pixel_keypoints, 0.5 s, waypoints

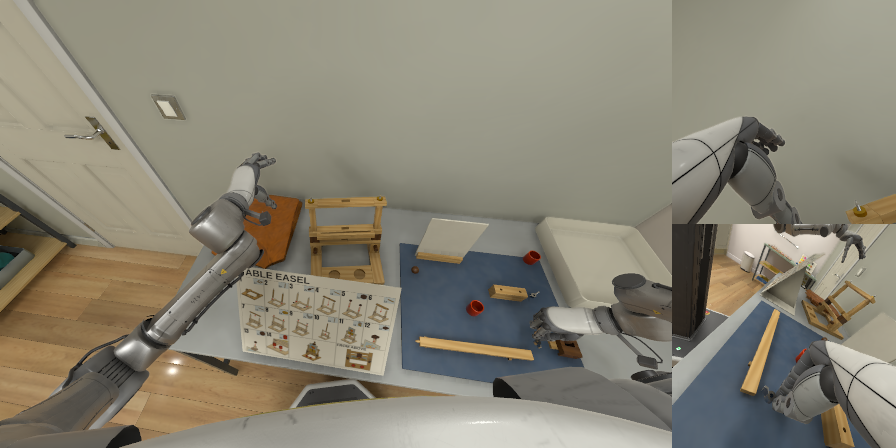R 583 321 707, 0 65 76, -94 -25 21, 0, tips 17 43 134, 18 58 136, 7 47 74, -11 43 66. L -175 -111 677, 30 -5 95, 14 99 0, 104, tips 9 10 133, 25 -112 135, 6 -113 135, -11 -113 131. Base. Camera 824, 0 -62 -78

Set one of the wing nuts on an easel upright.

R689575507671612496660608499t501513496i502487496m500501495r500502495 L407430501m500500500 B500500500
